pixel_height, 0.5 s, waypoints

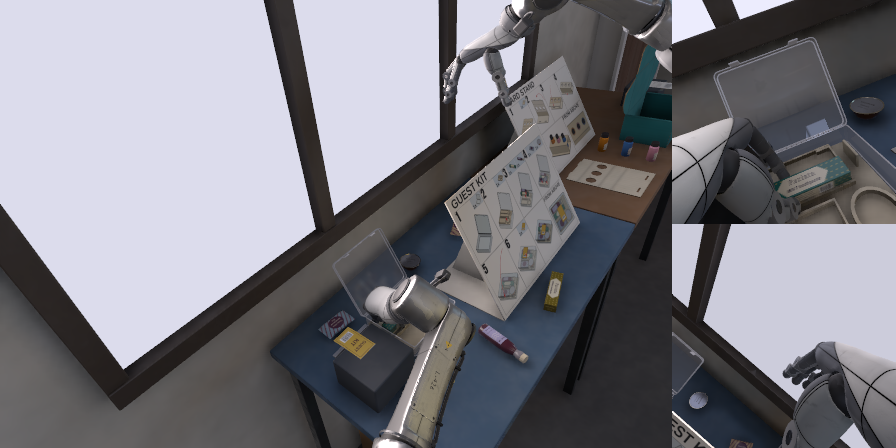R 241 361 875, 0 100 0, -79 0 61, 104, tips 9 -10 133, 25 112 135, 7 113 135, -11 113 131. L 18 751 648, 16 96 24, 75 4 -66, 11, tips 15 -31 134, 17 -69 135, 7 -48 68, -11 -47 60. Base. Camera 780, -9 59 80, 99 15 0

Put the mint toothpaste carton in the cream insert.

R476098420500500500500 L393316032500500500505t499504500i500495500m500500501r500501500 B500500500
